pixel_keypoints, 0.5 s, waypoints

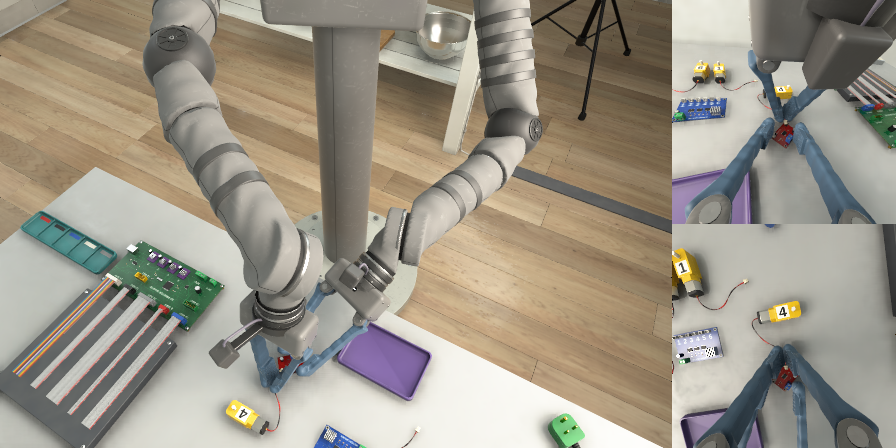R -93 234 711, -12 77 63, -86 -40 32, 0. L -60 206 729, -66 75 1, -66 -59 47, 31. Camera 724, -1 -61 -79

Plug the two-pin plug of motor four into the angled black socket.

R441650487442732486433720489 L521604500465683488473697507
